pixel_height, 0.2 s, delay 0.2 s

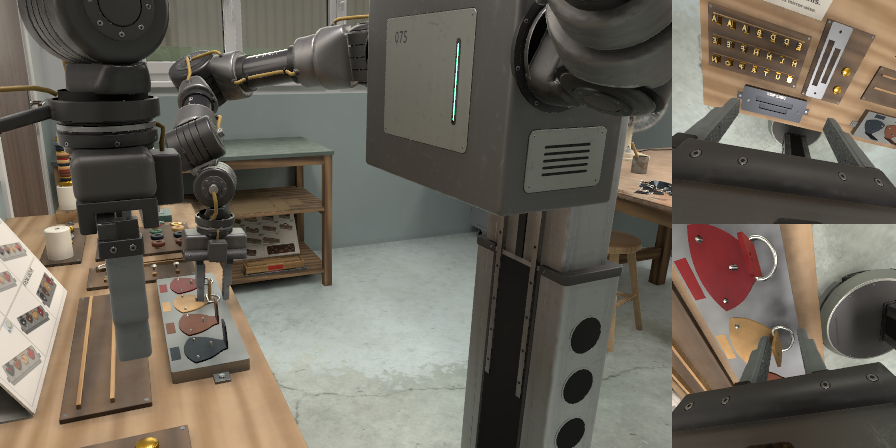R -227 423 944, -7 100 -2, 93 8 36, 35. L -155 178 376, 0 100 0, -39 0 92, 110. Base. Camera 450, 0 29 96, 100 -1 0

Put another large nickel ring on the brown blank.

R212281050500500500498 L127303272 B500500500
